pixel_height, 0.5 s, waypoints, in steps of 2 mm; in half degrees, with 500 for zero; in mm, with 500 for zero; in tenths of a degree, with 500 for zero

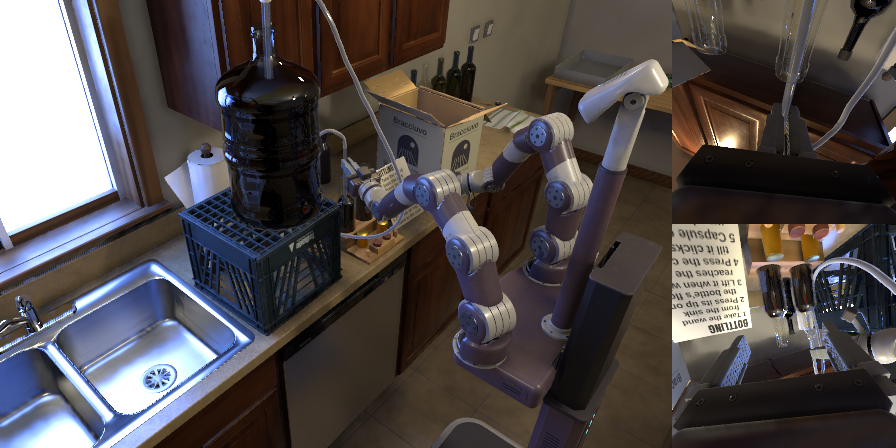R 268 886 1450, -90 33 27, -29 0 -96, 94. L 27 787 1448, -48 -19 86, -87 0 -48, 9. Base. Camera 2012, -1 57 82, 100 1 0

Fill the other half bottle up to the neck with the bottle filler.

R421189563500500500500 L346160617498500499491 B500500500
